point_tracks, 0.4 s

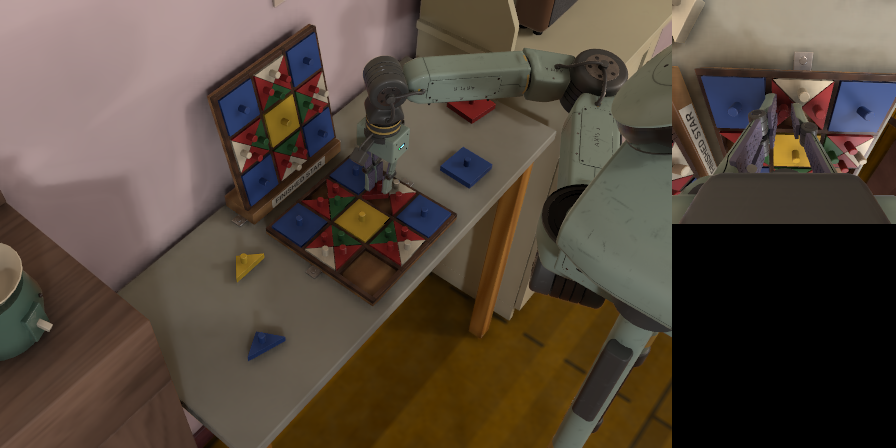R 86 -83 1475, 1 63 78, 78 48 -40, 18. Base. Camera 1133, -1 -63 -77
0: (381.7, 135.6, 1.382)
1: (371.6, 175.8, 1.482)
2: (387.4, 184.8, 1.467)
base: (0.000, 0.000, 0.000)

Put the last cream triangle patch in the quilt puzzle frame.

0: (382.0, 127.9, 1.369)
1: (371.8, 169.1, 1.470)
2: (387.6, 177.9, 1.455)
